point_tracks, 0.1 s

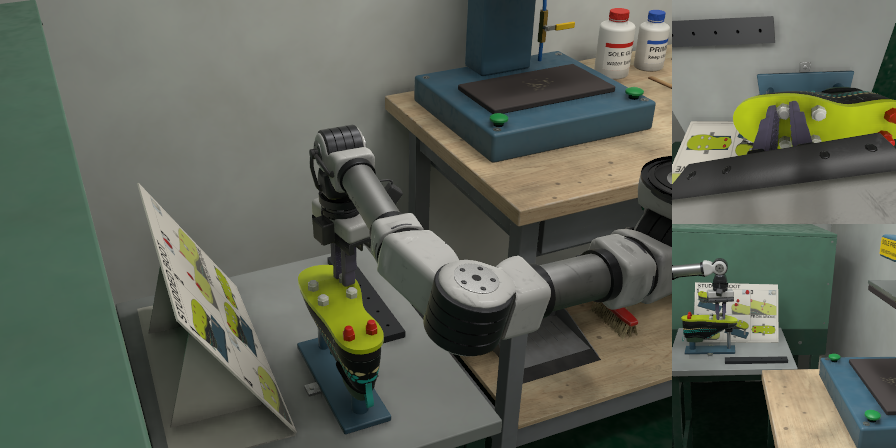R 13 81 1343, 3 86 52, 53 42 -74, 15. Base. Camera 1717, -3 -86 -51
0: (341.0, 208.8, 1.281)
1: (337.4, 268.0, 1.356)
2: (349.1, 278.4, 1.330)
base: (0.000, 0.000, 0.000)

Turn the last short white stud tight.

0: (340.9, 208.8, 1.281)
1: (342.2, 269.9, 1.351)
2: (343.3, 276.8, 1.334)
